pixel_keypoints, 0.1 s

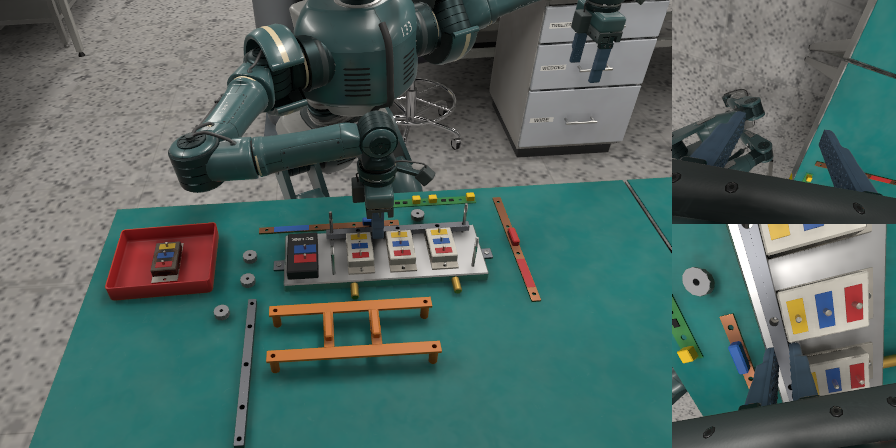R 78 8 1091, 5 74 67, 4 66 -75, 13. L 508 -322 1184, 2 75 66, 11 65 -75, 80. Base. Camera 780, -4 -74 -67

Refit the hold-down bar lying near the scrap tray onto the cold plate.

R540431503539500501541514506 L763176500 B500500500
